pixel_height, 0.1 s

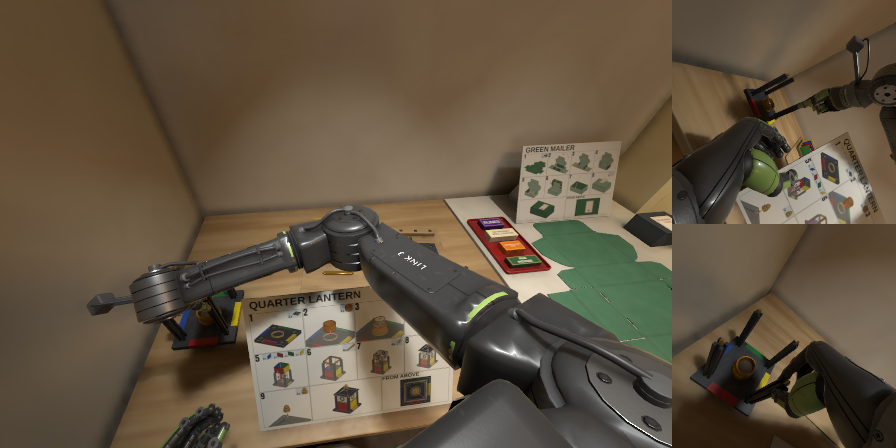R -288 509 310, -2 100 4, -19 -4 98, 2, tips 17 33 124, 16 56 125, 7 45 63, -10 43 56, -22 42 51. L -202 529 96, 62 -8 78, 74 -26 -61, 26, tips 15 -27 124, 21 -67 125, 4 -67 126, -12 -68 122, -27 -70 109. Base. Camera 680, 0 66 75, 100 0 0

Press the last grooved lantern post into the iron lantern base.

R207301168500502500498t503532485i507468483m500500500r500500500l500500500 L214421151500500500499t500500500i500500500m500500500r500501500l500500500 B500500500
